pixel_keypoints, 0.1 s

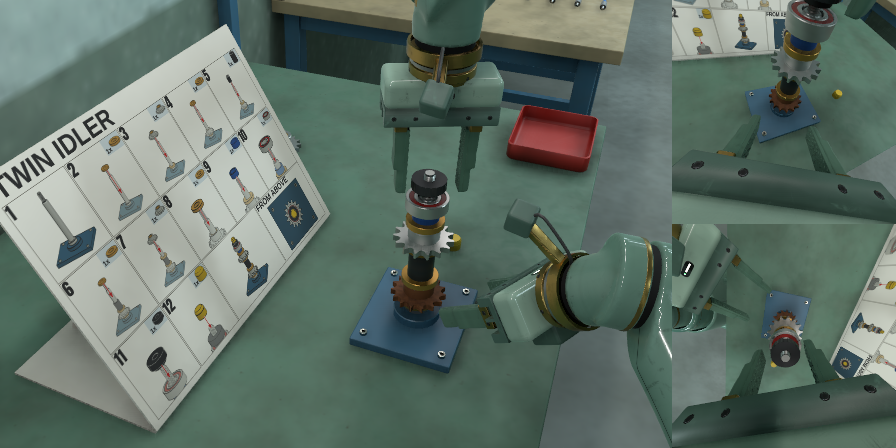R 100 -48 746, 0 80 60, -100 2 -3, 54. L 150 83 762, -47 16 87, 79 -36 49, 64. Base. Camera 610, 0 -80 -60

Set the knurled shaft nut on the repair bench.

R604271500628440484560419515 L721602500 B500500500
